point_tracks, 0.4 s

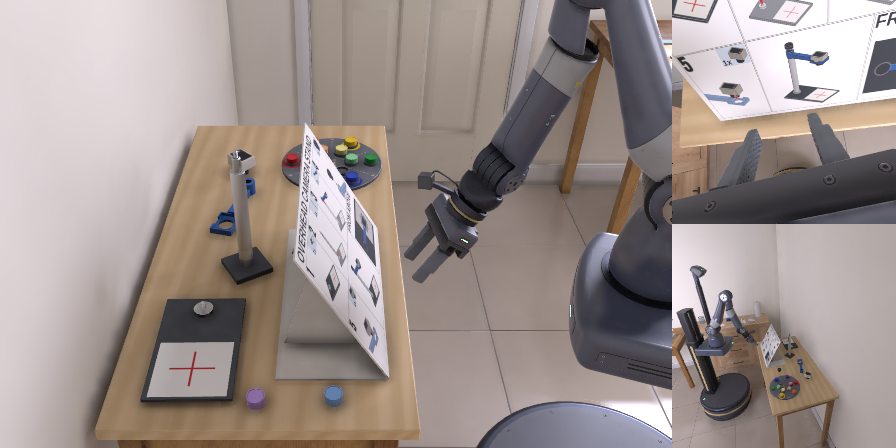R 141 70 1189, -56 72 42, -15 -58 80, 52. Base. Camera 898, 0 -80 -60
0: (458.8, 213.7, 1.138)
1: (420.3, 276.5, 1.160)
2: (410.4, 250.5, 1.218)
base: (0.000, 0.000, 0.000)

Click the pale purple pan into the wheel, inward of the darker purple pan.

0: (440.9, 240.5, 1.044)
1: (404.4, 312.3, 1.056)
2: (387.1, 283.3, 1.112)
